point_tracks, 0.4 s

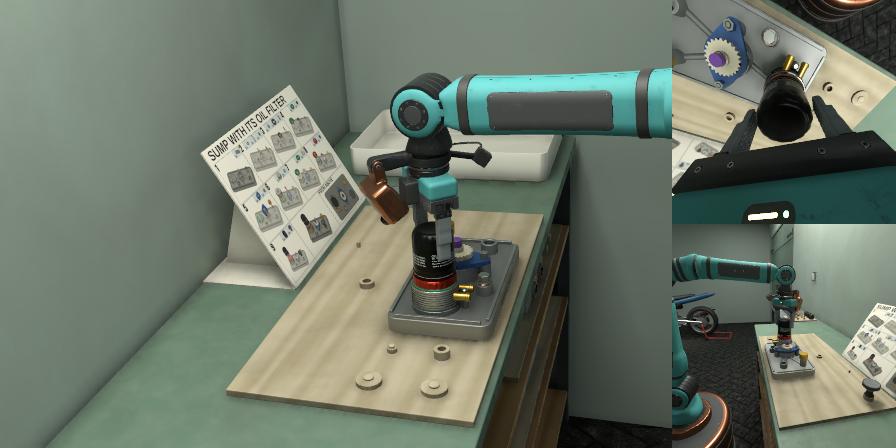R 153 28 1444, 10 91 41, 31 36 -88, 76. Camera 788, -10 -91 -41
0: (427.6, 169.9, 1.395)
1: (419.8, 229.2, 1.486)
2: (444.3, 252.4, 1.402)

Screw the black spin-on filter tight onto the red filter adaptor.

0: (427.6, 170.0, 1.395)
1: (401.6, 240.3, 1.455)
2: (462.1, 240.9, 1.433)
